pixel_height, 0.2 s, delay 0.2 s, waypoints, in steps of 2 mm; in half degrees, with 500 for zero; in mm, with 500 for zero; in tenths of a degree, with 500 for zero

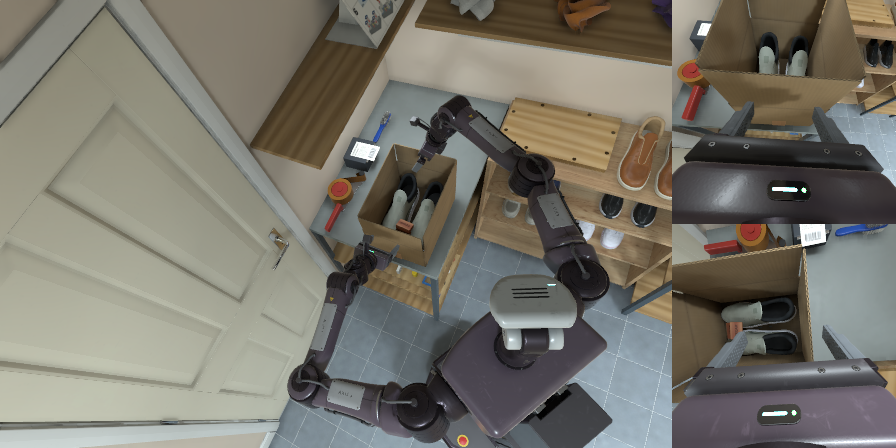R 22 1251 838, -36 93 13, 46 5 89, 110. L -137 1297 535, 35 64 68, 89 0 -46, 85. Base. Camera 2394, -21 88 43, 97 23 0

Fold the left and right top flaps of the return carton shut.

R421155570500499501500 L383242548 B500500500
